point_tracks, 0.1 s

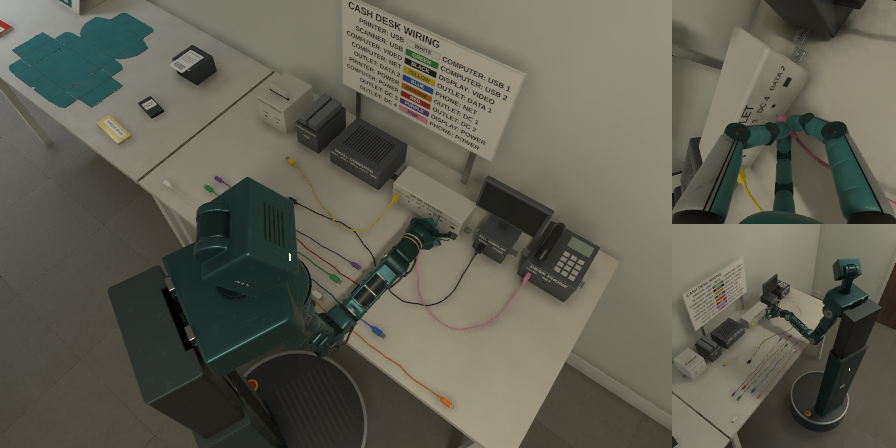R 294 12 1443, 48 -15 86, -40 84 36, 1, tips 0 -1 146, 11 6 151, -12 7 151. Base. Camera 1292, -3 -53 -85
0: (419.3, 233.5, 1.339)
1: (434.0, 223.9, 1.439)
2: (430.6, 229.8, 1.447)
3: (0.000, -0.001, 0.146)
4: (0.011, 0.006, 0.151)
5: (-0.012, 0.007, 0.151)
base: (0.000, 0.000, 0.000)

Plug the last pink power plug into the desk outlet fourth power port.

0: (419.4, 233.0, 1.341)
1: (434.2, 223.3, 1.441)
2: (430.6, 229.7, 1.449)
3: (0.000, 0.002, 0.144)
4: (-0.015, -0.004, 0.133)
5: (0.014, -0.003, 0.134)
